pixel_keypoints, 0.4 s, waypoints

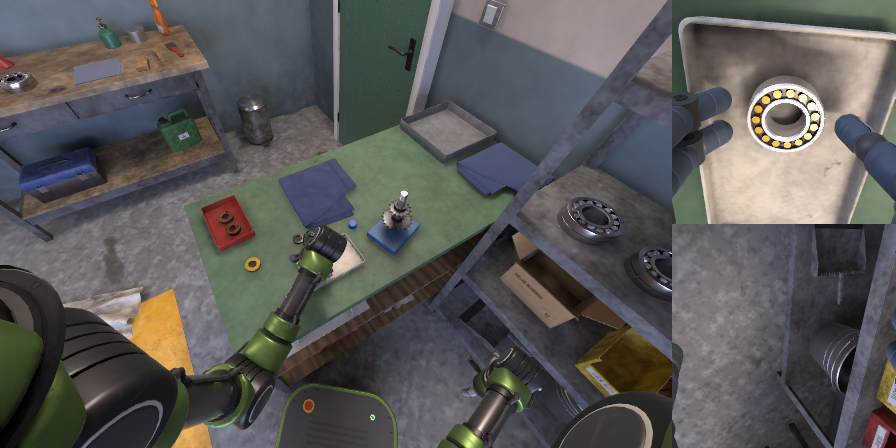R 433 444 814, 32 31 90, 69 -72 0, 126, tips 0 -75 146, 12 74 147, -12 74 147. L -57 129 881, 0 59 81, -49 -70 51, 64, tips 0 41 145, 12 -40 146, -12 -40 146. Base. Camera 1642, 0 -59 -81

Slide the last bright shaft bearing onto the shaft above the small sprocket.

Ri500500500m500500500 L479532512475545513489578508t500499500i500500500m500500500 B500500500
